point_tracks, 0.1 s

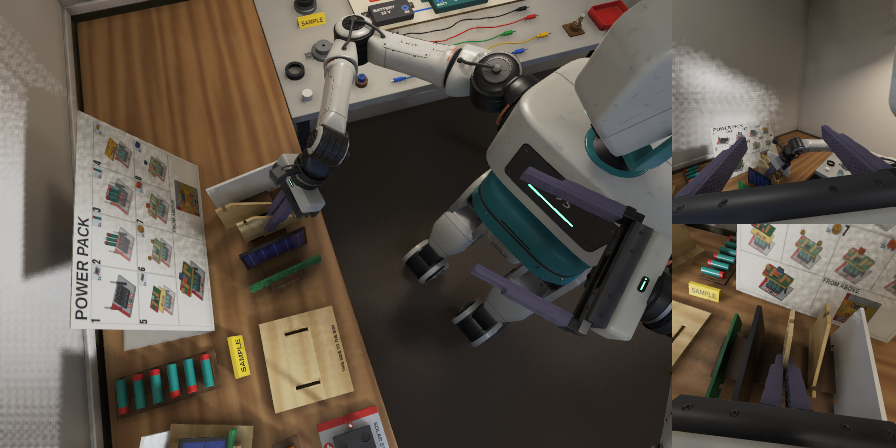R -149 0 896, -52 54 66, -44 -83 34, 5. L 214 0 499, -85 -48 22, 51 -85 11, 128. Base. Camera 895, 1 -39 -92
0: (292.7, 190.8, 0.817)
1: (270.6, 227.5, 0.892)
2: (266.4, 218.2, 0.900)
10: (602.7, 271.1, 0.473)
11: (533.5, 172.9, 0.508)
12: (479.1, 274.3, 0.491)
base: (0.000, 0.000, 0.000)

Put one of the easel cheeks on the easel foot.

0: (291.9, 183.6, 0.785)
1: (268.6, 221.4, 0.860)
2: (265.1, 213.5, 0.867)
10: (602.8, 271.1, 0.473)
11: (533.6, 172.9, 0.508)
12: (479.3, 274.3, 0.491)
